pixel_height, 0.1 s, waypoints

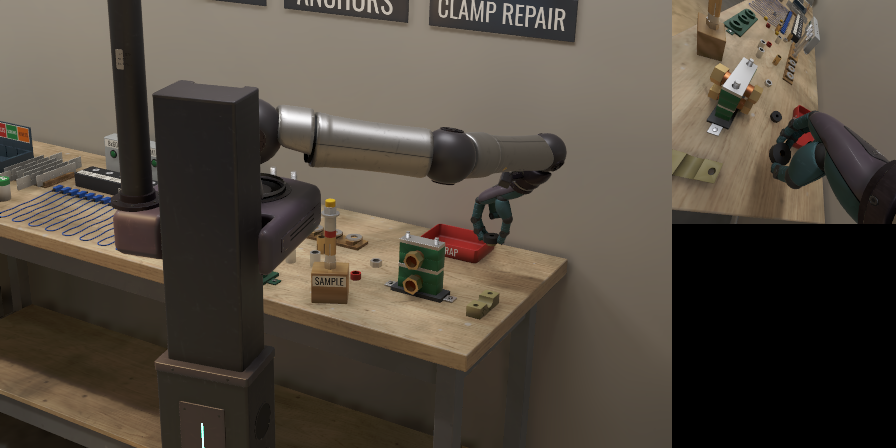R 335 851 2083, 2 100 0, -73 1 69, 28, tips 15 24 124, 24 68 125, 6 68 125, -9 41 58, -21 40 52. Base. Camera 969, 0 37 93, 100 0 0

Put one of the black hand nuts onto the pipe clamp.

R481228137500451501485t501513497i499493498m500494498r499501499l501500500 B500500500
